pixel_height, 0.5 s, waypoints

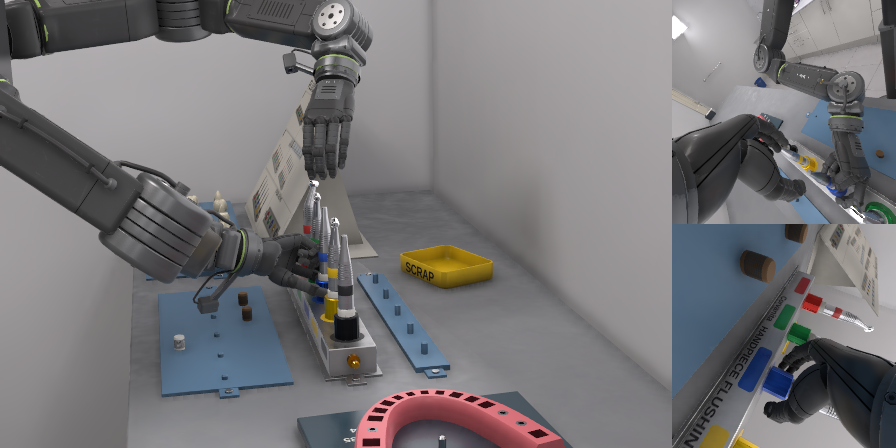R -26 460 1455, 88 41 -22, 24 0 97, 43, tips 12 12 104, 20 68 105, 5 67 105, -8 34 53, -18 33 48. L -29 290 1455, 0 100 0, 23 0 97, 47, tips 13 -10 104, 18 -70 105, 3 -69 105, -11 -70 103, -23 -71 91. Base. Camera 514, -1 25 97, 100 3 0

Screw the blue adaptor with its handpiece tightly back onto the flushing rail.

R327285054500467500498t500500500i500498500m500499500r500500502l501499502 L321165225500500500501t500500500i500500500m500499501r500500500l500500500 B500500500
